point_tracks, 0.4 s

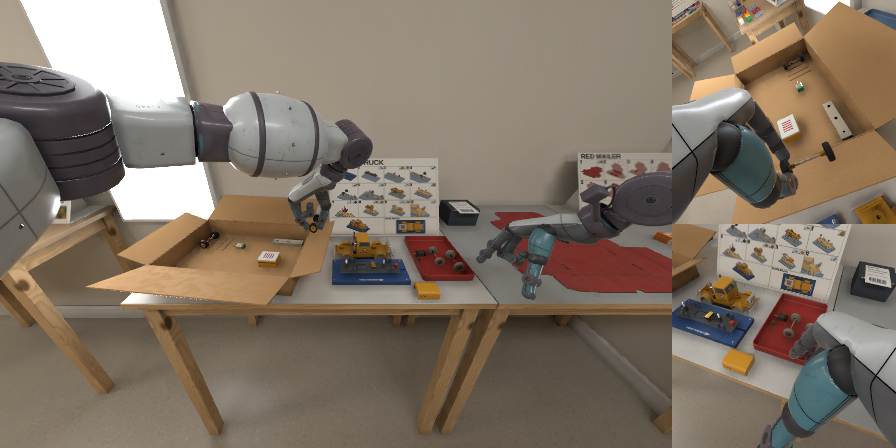R 373 107 527, -42 87 26, -7 -32 94, 85, tips 22 -13 152, 21 129 153, 9 54 93. L -67 1 674, 8 83 55, 100 -5 -8, 8, tips 22 -38 153, 24 -76 155, 9 -55 79. Base. Head 0 28. Camera 469, 0 -88 -47
0: (536.7, 224.2, 0.495)
1: (521.3, 284.1, 0.478)
2: (486.2, 259.8, 0.577)
3: (0.022, -0.013, 0.152)
4: (0.021, 0.129, 0.153)
5: (0.009, 0.054, 0.093)
10: (305.0, 184.6, 0.608)
11: (316.3, 223.1, 0.673)
12: (306.6, 223.5, 0.675)
13: (0.022, -0.038, 0.153)
14: (0.024, -0.076, 0.155)
15: (0.009, -0.055, 0.079)
base: (0.000, 0.000, 0.000)
head: (-0.001, 0.488)

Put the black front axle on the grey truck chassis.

0: (536.5, 224.3, 0.496)
1: (521.1, 284.2, 0.478)
2: (486.1, 259.9, 0.577)
4: (0.022, 0.129, 0.153)
10: (341.9, 188.8, 0.584)
11: (349.8, 228.2, 0.649)
12: (342.5, 228.8, 0.650)
13: (0.025, -0.048, 0.150)
14: (0.025, -0.067, 0.152)
15: (0.009, -0.056, 0.079)
